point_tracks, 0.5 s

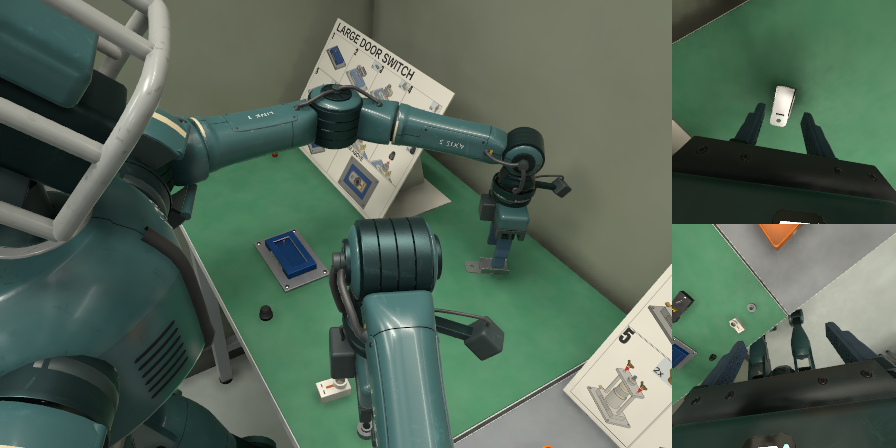R 39 184 542, -1 76 65, 6 65 -75, 110. L 288 46 979, -1 76 65, -10 65 -76, 50. Base. Camera 721, 1 -76 -65
0: (381.6, 332.1, 0.464)
1: (366.8, 353.0, 0.591)
2: (381.9, 472.6, 0.493)
10: (509.7, 195.9, 0.901)
11: (497.6, 262.4, 0.953)
12: (492.7, 235.8, 1.006)
base: (0.000, 0.000, 0.000)

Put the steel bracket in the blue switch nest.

10: (504.0, 210.5, 0.925)
11: (492.5, 274.6, 0.977)
12: (488.0, 248.0, 1.030)
